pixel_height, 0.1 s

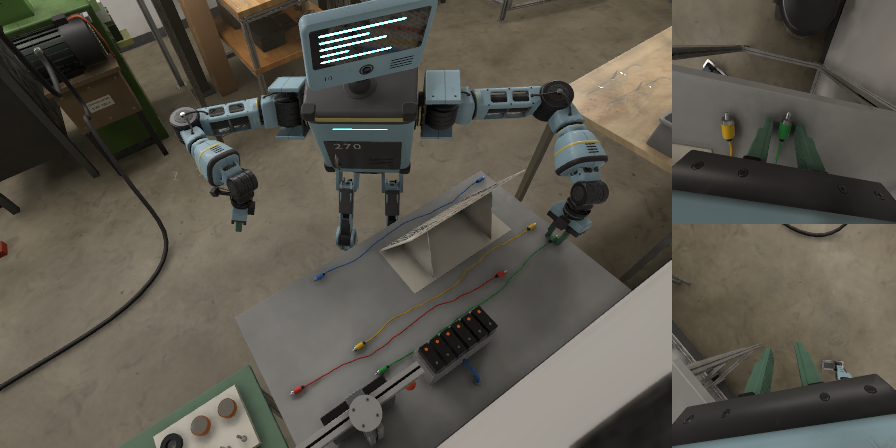R -436 1008 744, -34 94 -2, -5 0 100, 30. L 613 1104 681, -14 99 -9, 51 0 -86, 30. Base. Camera 1119, -8 81 58, 99 10 0

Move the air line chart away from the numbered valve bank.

R238223111 L553233033500500502501 B500500500
